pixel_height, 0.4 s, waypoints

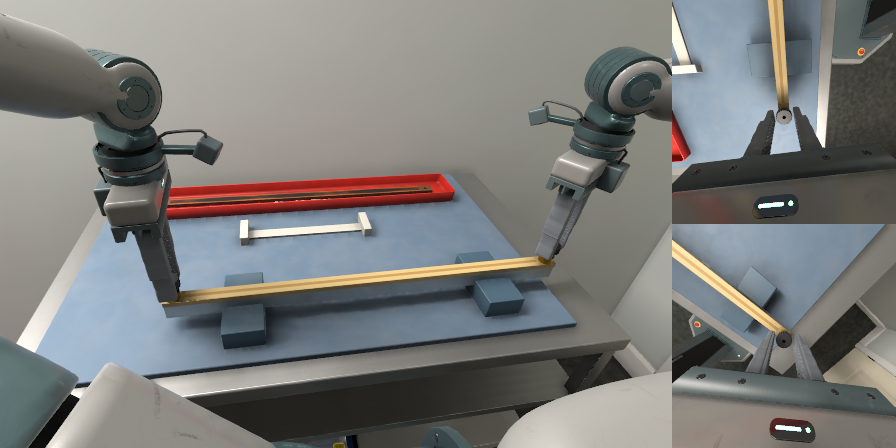R 365 380 497, 0 100 0, 75 0 66, 35. L -219 381 392, 0 100 -1, 25 -1 -97, 35. Base. Camera 479, 2 58 82, 100 -3 0

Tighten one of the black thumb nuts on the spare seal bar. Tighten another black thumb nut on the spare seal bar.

R551244099500482500465 L166280098500482500465 B500500500
